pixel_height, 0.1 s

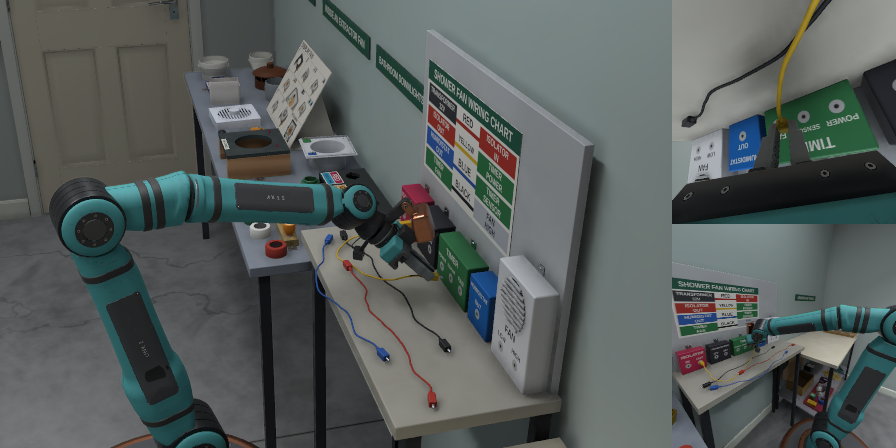R 201 948 1626, 74 67 -8, 10 0 99, 14. Camera 1019, 0 46 89, 100 0 0

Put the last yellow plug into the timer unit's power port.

R417263065500476500486
